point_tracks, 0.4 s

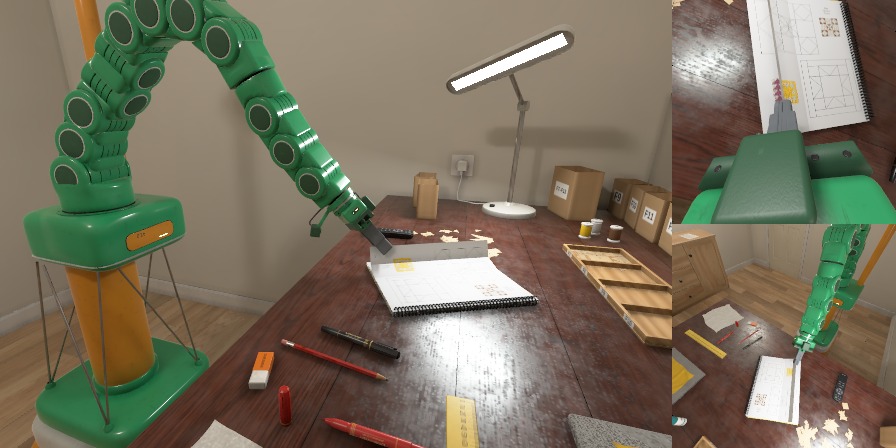R 108 51 773, 68 73 8, 12 0 -99, 0. Camera 1103, -1 -95 -30
0: (346.6, 206.8, 0.763)
1: (382.0, 245.7, 0.783)
2: (384.3, 246.3, 0.763)

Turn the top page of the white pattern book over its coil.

0: (349.9, 187.5, 0.718)
1: (386.1, 228.4, 0.748)
2: (388.7, 229.6, 0.728)
